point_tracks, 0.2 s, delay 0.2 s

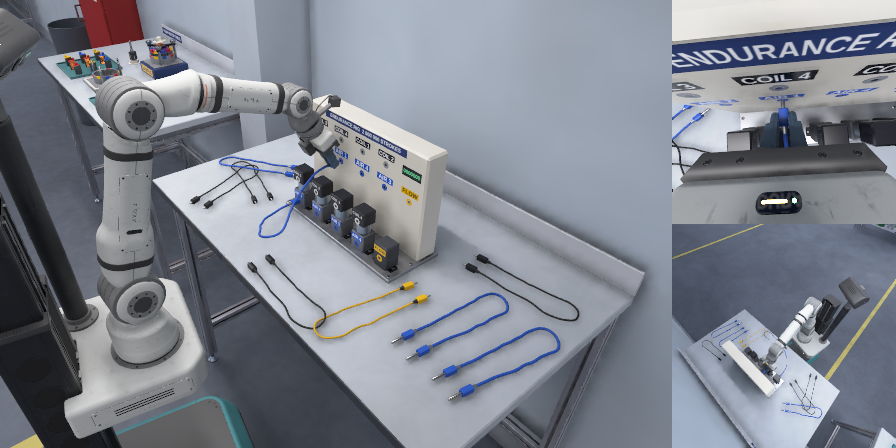R -11 -164 1316, 39 53 76, 62 46 -64, 13. Base. Camera 811, 0 -81 -58
0: (311.4, 130.0, 1.225)
1: (327.0, 158.2, 1.326)
2: (334.6, 162.9, 1.305)
base: (0.000, 0.000, 0.000)

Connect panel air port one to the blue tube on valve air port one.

0: (318.4, 127.8, 1.235)
1: (335.0, 156.7, 1.333)
2: (339.7, 159.5, 1.320)
